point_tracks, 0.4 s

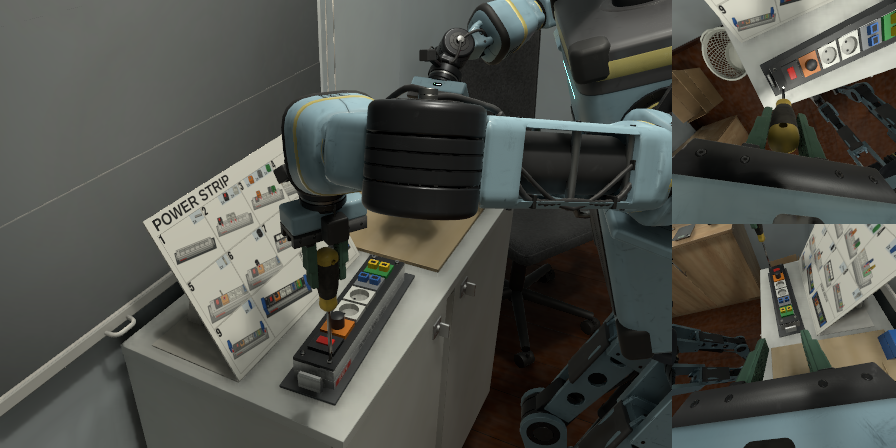R 173 -174 1275, -35 89 -28, -89 -22 41, 46. L -14 72 925, 3 86 52, 89 -26 37, 33. Base. Camera 753, -2 -86 -51
0: (440.5, 84.8, 1.309)
1: (437.9, 137.8, 1.261)
2: (406.6, 132.4, 1.288)
10: (322.0, 200.2, 0.863)
11: (341.8, 267.8, 0.935)
12: (308.6, 278.4, 0.915)
base: (0.000, 0.000, 0.000)

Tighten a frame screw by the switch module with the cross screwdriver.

0: (440.5, 84.9, 1.309)
1: (437.9, 137.9, 1.261)
2: (406.7, 132.5, 1.288)
10: (322.1, 200.9, 0.862)
11: (326.5, 269.7, 0.933)
12: (322.9, 277.7, 0.916)
